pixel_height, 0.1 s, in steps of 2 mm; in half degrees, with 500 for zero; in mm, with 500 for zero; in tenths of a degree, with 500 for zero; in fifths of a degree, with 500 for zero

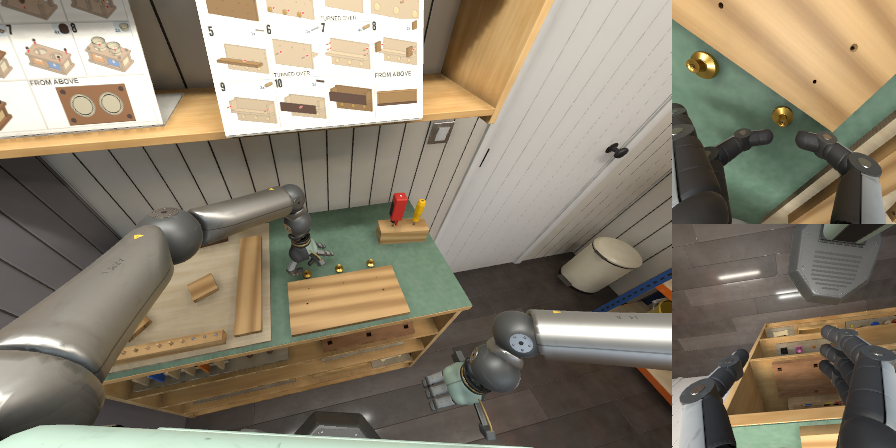R 291 736 110, 0 100 -1, -99 0 -14, 83, tips 0 -51 145, 23 50 147, 0 50 146, -23 50 147. L -102 729 468, 1 100 0, -73 1 -68, 22, tips 0 21 129, 23 -103 129, 0 -19 131, -23 -102 129. Base. Head 2 47. Camera 1641, 0 73 68, 100 0 0

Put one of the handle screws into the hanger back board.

R450390452500500500501t500500500i500500500m500500500r500500500 L306267456500500500500t500500500i500500500m500499500r500501501 B506462527 E499500
